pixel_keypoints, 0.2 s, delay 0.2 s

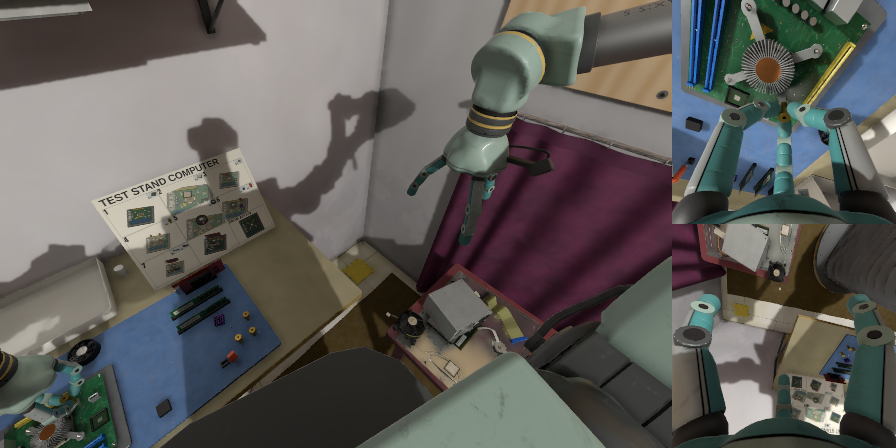R 220 -35 496, 0 70 71, -90 31 -31, 142, tips 0 -82 147, 71 41 147, -71 41 147. L -530 341 519, 0 70 71, -99 11 -10, 9, tips 0 13 145, 11 -6 146, -11 -6 145. Base. Camera 1473, 0 -70 -71

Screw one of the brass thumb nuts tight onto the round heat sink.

R640383500 L177733501230751514230765486t500490495i489508493m511507493 B500500500
